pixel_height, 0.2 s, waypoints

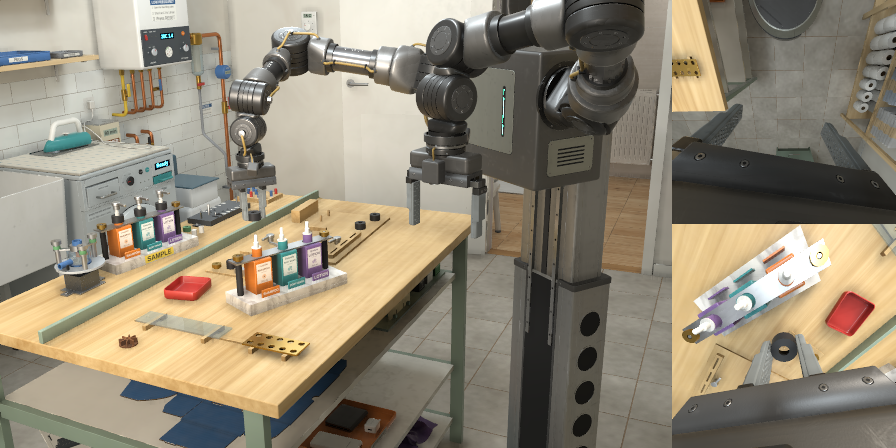R -218 516 1727, 0 100 0, -92 0 -39, 32. L 168 374 1162, 0 100 0, 75 0 -66, 110. Base. Camera 709, -1 30 95, 100 3 0

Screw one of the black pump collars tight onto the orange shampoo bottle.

R253218197500455500468 L444222335 B500500500
